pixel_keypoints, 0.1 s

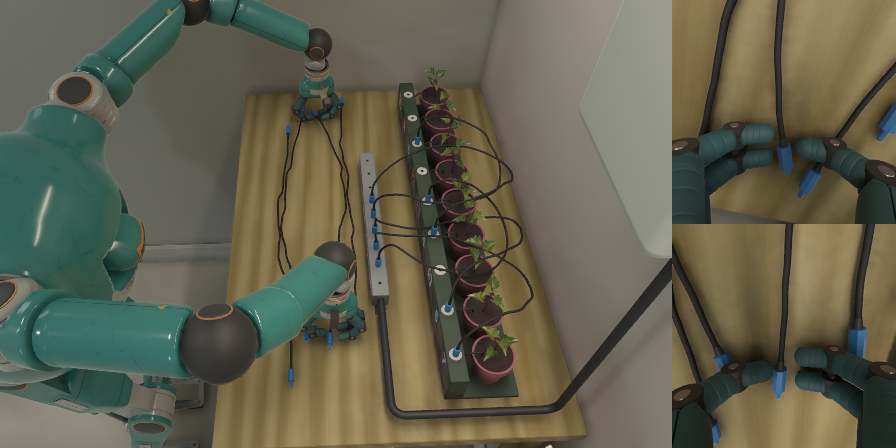R -8 218 1113, -2 66 75, 100 -5 7, 18, tips 0 -18 130, 12 17 131, -12 17 131. L -52 -281 1510, -3 59 80, -95 23 -21, 17, tips 0 18 129, 12 -16 129, -12 -17 130. Base. Camera 1009, -1 -62 -78

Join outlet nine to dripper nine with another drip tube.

R496615504484666503505664504t500500500i500500500m500500500 L480291502471346501487341502t500501500i500498503m500499500 B500500500
